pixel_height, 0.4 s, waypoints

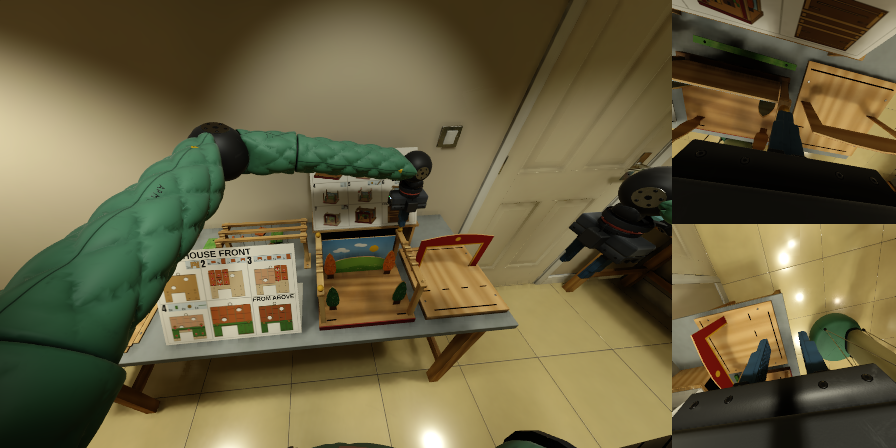R 576 430 343, 0 100 0, 9 0 -100, 40. L 224 502 589, 0 100 0, 100 0 9, 0. Base. Camera 722, 0 65 76, 100 1 0

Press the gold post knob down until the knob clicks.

R575264292500500500500 L400223213 B500500500
